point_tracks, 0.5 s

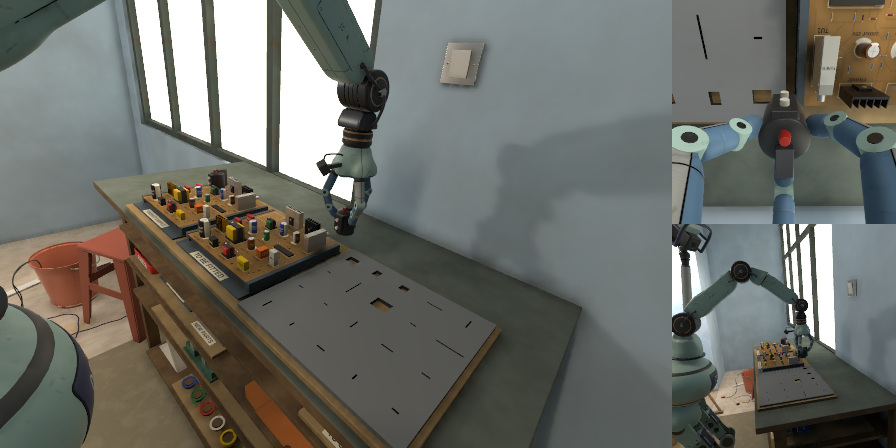R 27 -23 702, -9 90 42, -28 -43 86, 41, tips 0 -28 146, 25 15 146, -25 14 146. Base. Camera 1197, 9 -90 -42
0: (353.9, 158.4, 0.652)
1: (351.9, 218.2, 0.676)
2: (343.3, 207.0, 0.728)
3: (0.000, -0.028, 0.146)
4: (0.025, 0.015, 0.146)
5: (-0.025, 0.014, 0.146)
base: (0.000, 0.000, 0.000)

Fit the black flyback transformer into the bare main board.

0: (305.9, 133.5, 0.709)
1: (305.1, 188.4, 0.740)
2: (301.2, 182.0, 0.780)
3: (0.000, -0.016, 0.142)
4: (0.009, 0.005, 0.140)
5: (-0.010, 0.005, 0.139)
